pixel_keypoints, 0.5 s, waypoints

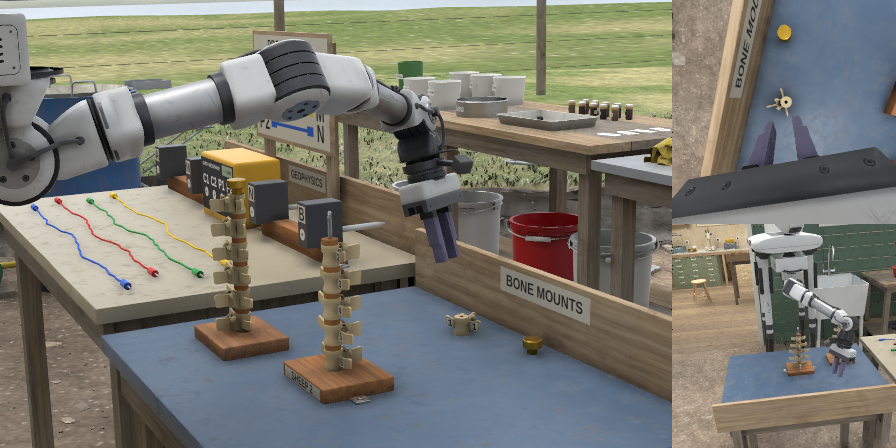R 177 46 1766, 25 97 4, -59 19 -78, 24. Base. Camera 546, -3 -98 -21

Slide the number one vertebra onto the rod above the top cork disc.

R591534514616635513602645513 B500500500
